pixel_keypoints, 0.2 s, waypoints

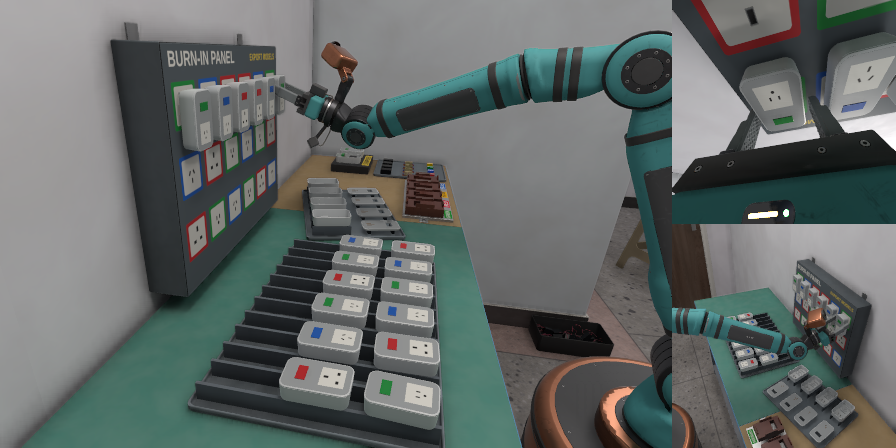R -140 -331 1001, -90 -43 -1, -17 38 -91, 65. Camera 437, 4 -92 -39

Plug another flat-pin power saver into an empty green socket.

R485327499447293503435297496
